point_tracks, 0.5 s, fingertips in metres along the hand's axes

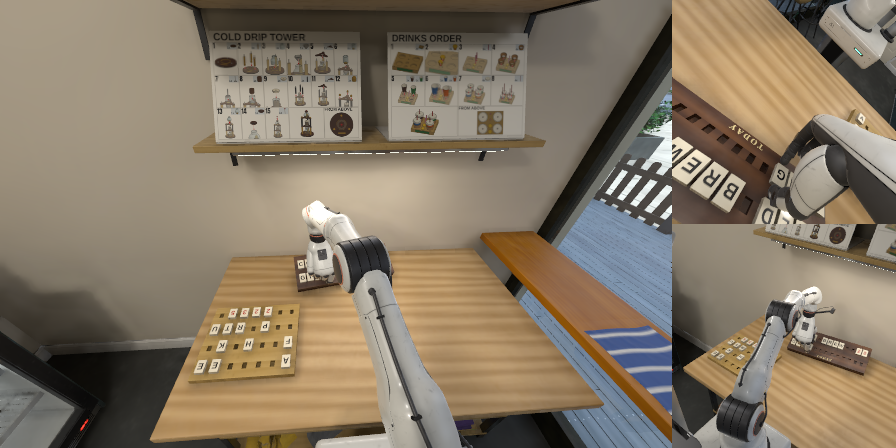R -45 211 995, -9 53 84, 23 83 -50, 24, tips 21 36 176, 21 98 177, 9 64 89, -14 61 79, -31 60 72. Base. Camera 805, 0 -82 -57
0: (326.2, 260.9, 0.894)
1: (323.5, 267.1, 1.006)
2: (325.6, 276.6, 0.984)
3 thumb: (0.021, 0.036, 0.176)
4 index: (0.021, 0.098, 0.177)
5 middle: (0.009, 0.064, 0.089)
6 ring: (-0.014, 0.061, 0.079)
7 little: (-0.031, 0.060, 0.072)
base: (0.000, 0.000, 0.000)

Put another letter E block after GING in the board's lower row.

0: (319.8, 260.5, 0.842)
1: (316.6, 268.0, 0.952)
2: (321.1, 277.7, 0.931)
3 thumb: (0.021, 0.033, 0.176)
4 index: (0.021, 0.100, 0.177)
5 middle: (0.009, 0.062, 0.098)
6 ring: (-0.014, 0.056, 0.084)
7 little: (-0.031, 0.060, 0.076)
